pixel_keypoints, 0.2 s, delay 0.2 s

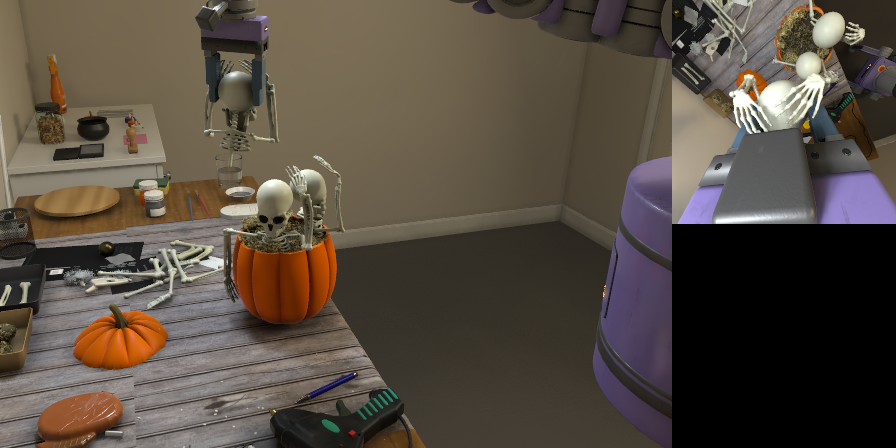R -161 -209 1019, -5 89 46, 99 10 -8, 61. Base. Camera 638, 1 -92 -39

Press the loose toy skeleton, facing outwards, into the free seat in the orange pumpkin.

R406197521386303526429304542 B500500500
